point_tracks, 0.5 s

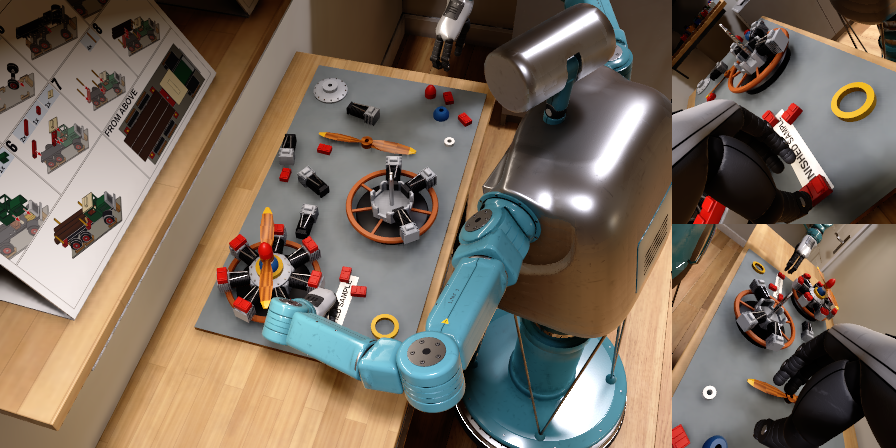R 255 -366 1749, 7 59 80, -61 66 -44, 38, tips 15 20 124, 21 73 126, 4 74 126. L -22 201 1538, 7 59 80, -33 77 -54, 32, tips 15 -24 124, 21 -70 125, 4 -71 125. Base. Camera 1427, -7 -59 -81
0: (452.9, 13.3, 1.653)
1: (457.6, 49.6, 1.762)
2: (443.1, 64.7, 1.736)
3: (0.015, 0.020, 0.124)
4: (0.021, 0.073, 0.126)
5: (0.004, 0.074, 0.126)
10: (318.2, 294.7, 1.441)
11: (319.1, 338.2, 1.524)
12: (328.2, 315.7, 1.552)
13: (0.015, -0.024, 0.124)
14: (0.021, -0.070, 0.125)
15: (0.004, -0.071, 0.125)
base: (0.000, 0.000, 0.000)

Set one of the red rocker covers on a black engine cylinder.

4: (0.021, 0.072, 0.126)
5: (0.004, 0.073, 0.125)
10: (319.8, 304.8, 1.472)
11: (321.4, 345.5, 1.556)
12: (329.4, 325.6, 1.581)
13: (0.015, -0.027, 0.124)
14: (0.021, -0.066, 0.125)
15: (0.004, -0.067, 0.125)
